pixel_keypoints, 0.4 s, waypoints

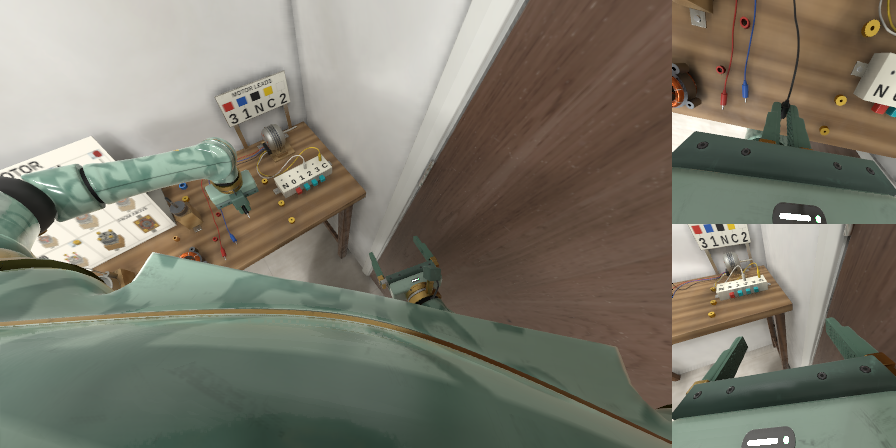R 151 66 573, -24 -66 71, 94 -35 0, 110. L -272 -48 663, -7 43 90, 83 -47 30, 10. Base. Camera 674, 0 -44 -90

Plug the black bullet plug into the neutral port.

R581598500 L418424481420437488414442491 B500500500
